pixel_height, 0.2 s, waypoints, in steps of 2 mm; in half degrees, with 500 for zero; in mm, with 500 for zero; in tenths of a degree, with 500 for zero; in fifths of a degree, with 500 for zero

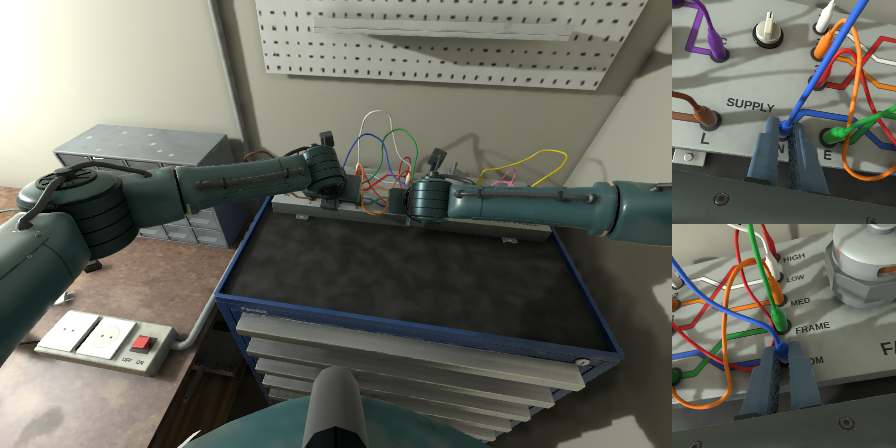R 165 412 502, 10 65 75, 99 1 -13, 10. L 7 411 529, 14 76 64, 98 0 -22, 10. Base. Head 0 43. Camera 1425, 0 68 73, 100 0 0

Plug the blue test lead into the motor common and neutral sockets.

R409203508499500500490 L338196508499500500490 B500500500
